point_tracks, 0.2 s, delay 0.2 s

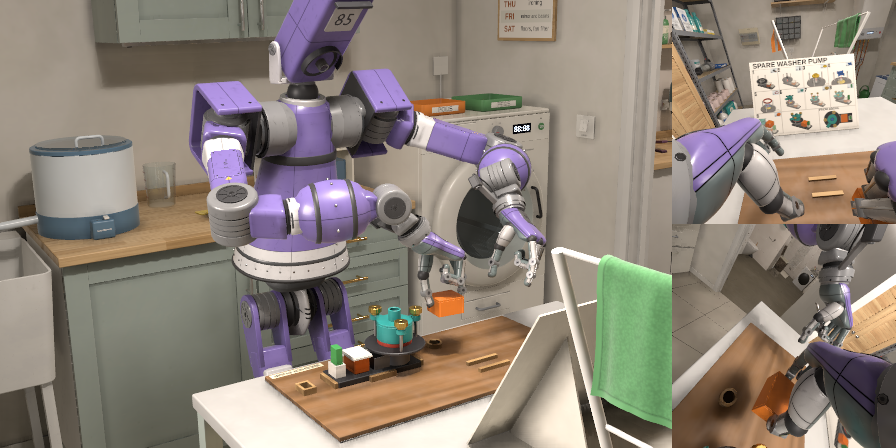R 212 142 1616, 10 99 8, 92 -13 37, 32, tips 15 14 124, 15 79 125, 6 44 65, -10 42 57. L 342 100 1632, -32 94 -10, -69 -16 71, 45, tips 15 -6 125, 15 -88 126, 6 -44 74, -10 -40 66. Base. Camera 665, -3 -97 -24
0: (438.8, 235.2, 1.606)
1: (432.6, 298.6, 1.606)
2: (456.2, 294.4, 1.625)
3: (0.015, 0.014, 0.124)
4: (0.015, 0.079, 0.125)
5: (0.006, 0.044, 0.065)
6: (-0.010, 0.042, 0.057)
10: (527.8, 216.4, 1.644)
11: (496.1, 270.9, 1.656)
12: (523.9, 277.6, 1.609)
13: (0.015, -0.006, 0.125)
14: (0.015, -0.088, 0.126)
15: (0.006, -0.044, 0.074)
16: (-0.010, -0.040, 0.066)
base: (0.000, 0.000, 0.000)

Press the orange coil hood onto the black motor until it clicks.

0: (425.1, 216.2, 1.581)
1: (418.3, 279.6, 1.588)
2: (437.5, 278.3, 1.592)
3: (0.016, 0.033, 0.121)
4: (0.017, 0.061, 0.122)
5: (0.006, 0.045, 0.063)
6: (-0.010, 0.043, 0.055)
10: (527.7, 216.4, 1.644)
11: (496.0, 271.0, 1.656)
12: (523.8, 277.6, 1.609)
